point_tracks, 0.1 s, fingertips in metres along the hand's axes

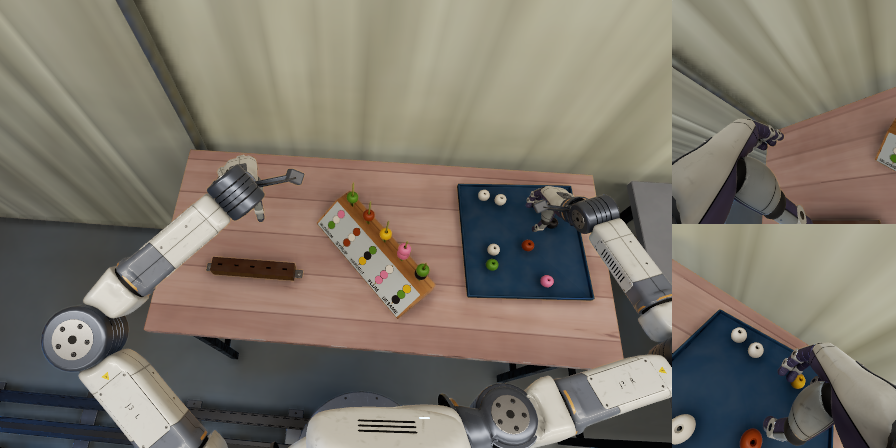R 515 -21 1165, -12 47 87, 9 -87 48, 54, tips 15 13 124, 24 82 125, 6 81 125, -10 40 66, -21 39 60. L -173 -68 960, 2 41 91, 25 88 -40, 96, tips 15 12 123, 21 -106 124, 4 -106 125, -13 -107 122, -28 -104 102. Base. Camera 1151, -2 -41 -91
0: (559.2, 190.0, 1.061)
1: (535.4, 227.4, 1.148)
2: (531.9, 202.8, 1.183)
3 thumb: (0.015, 0.013, 0.124)
4 index: (0.024, 0.082, 0.125)
5 middle: (0.006, 0.081, 0.125)
6 ring: (-0.010, 0.040, 0.066)
7 little: (-0.021, 0.039, 0.060)
10: (242.6, 161.2, 0.850)
11: (259.2, 214.9, 0.937)
12: (249.3, 168.6, 0.983)
13 thumb: (0.015, 0.012, 0.123)
14 index: (0.021, -0.106, 0.124)
15 middle: (0.004, -0.106, 0.125)
16 ring: (-0.013, -0.107, 0.122)
17 little: (-0.028, -0.104, 0.102)
base: (0.000, 0.000, 0.000)

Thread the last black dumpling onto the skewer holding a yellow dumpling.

0: (576.4, 191.3, 1.077)
1: (548.8, 226.8, 1.166)
2: (549.6, 203.2, 1.200)
3 thumb: (0.015, 0.012, 0.124)
5 middle: (0.006, 0.082, 0.125)
6 ring: (-0.010, 0.040, 0.065)
10: (242.8, 161.0, 0.851)
11: (259.4, 214.8, 0.937)
12: (249.5, 168.5, 0.983)
